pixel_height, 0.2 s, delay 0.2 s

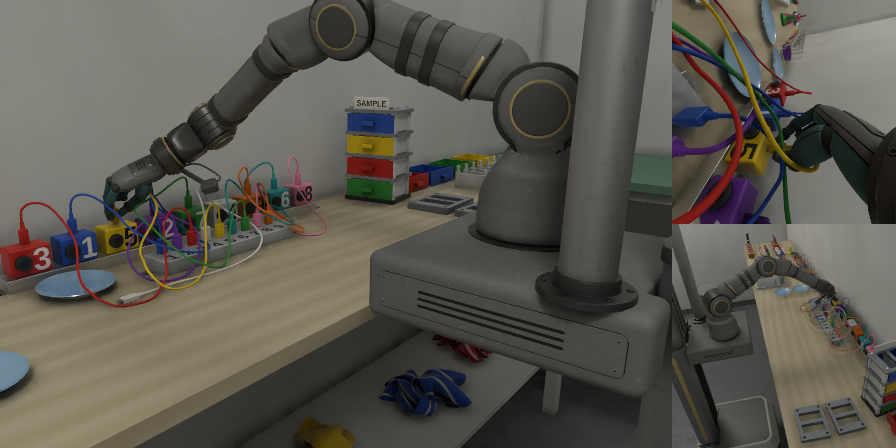R -363 242 951, -49 81 33, -72 -16 -67, 0, tips 9 32 103, 17 50 105, 6 37 53. Base. Camera 326, 0 26 96, 100 0 0

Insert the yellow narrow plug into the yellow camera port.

R117216078500500499500t505515494i500482493m500500500 B500500500
